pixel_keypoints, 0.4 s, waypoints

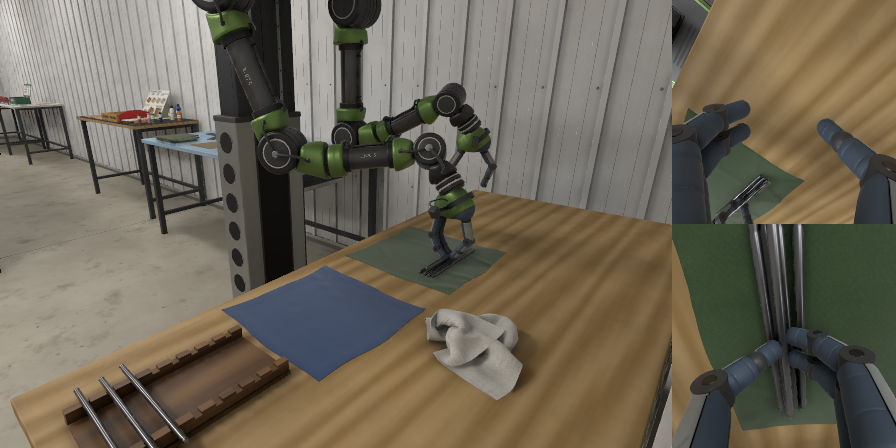R 263 65 971, 1 94 34, -73 -23 65, 3, tips 0 -10 145, 12 10 146, -12 10 146. L 379 -120 1197, 1 94 34, 99 4 -14, 60, tips 0 39 146, 12 -38 147, -12 -38 147. Base. Camera 1279, -1 -94 -34

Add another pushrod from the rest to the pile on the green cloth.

R617467501615543503609541498t500510496i500490495m500490496 L636372500646436500617435500t500500500i500500500m500500500 B500500500
